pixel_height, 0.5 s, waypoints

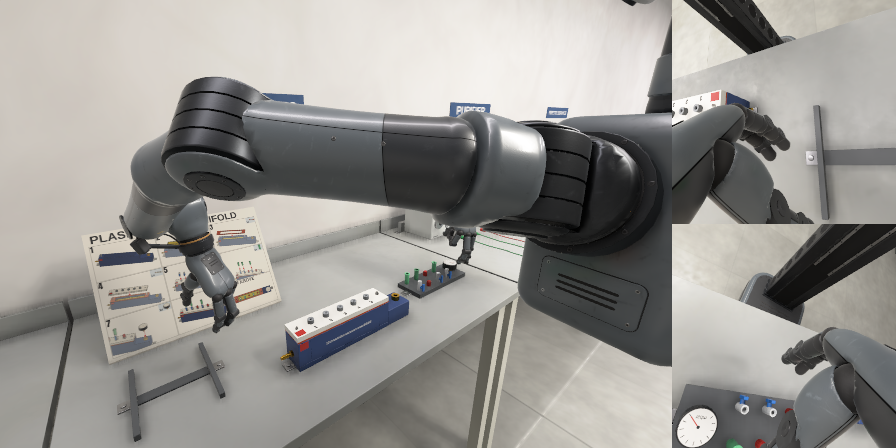R 362 357 878, -21 91 36, 14 39 -91, 96, tips 16 -13 122, 29 106 123, 6 107 125, -13 40 66. L -283 358 545, -38 90 22, -84 -44 31, 72, tips 17 -2 124, 28 -91 125, 6 -91 125, -13 -41 67. Base. Camera 491, -1 30 95, 100 2 0

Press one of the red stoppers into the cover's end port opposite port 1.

R449243138484542510474t500516502i498485501m500479500r500500500 L203311133500500500501t500500500i500500500m500500500r500500500 B500500500
